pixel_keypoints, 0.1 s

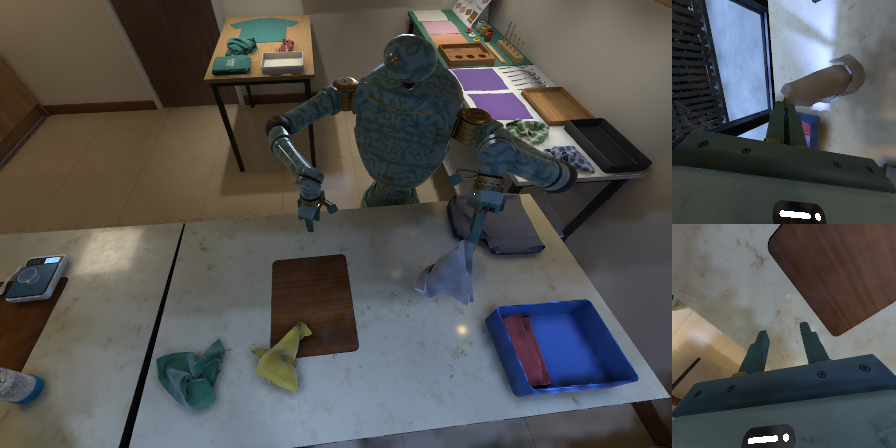R -79 -2 1056, 0 61 79, -37 73 -57, 44. L 345 33 754, -16 96 22, 20 -19 96, 4. Base. Camera 981, -1 -61 -79

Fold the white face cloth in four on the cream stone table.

R475463500481488500473508500 L644451494629521490630523500 B501491520
